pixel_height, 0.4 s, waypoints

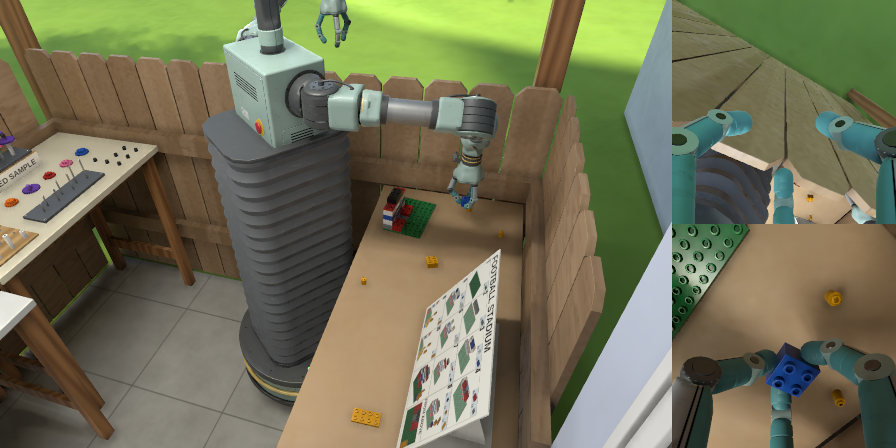R 374 925 1210, -1 100 -1, 98 1 -22, 24, tips 0 -15 144, 23 11 146, -19 8 146. L -30 537 1659, -1 100 0, 75 1 67, 60, tips 0 38 146, 33 -19 147, -33 -19 147. Base. Camera 1014, -3 64 77, 100 5 0

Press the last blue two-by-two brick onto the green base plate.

R463200088500500500485t500509496i479492491m521493490 L334039477500500500501t500499500i500500499m500500500 B493505439
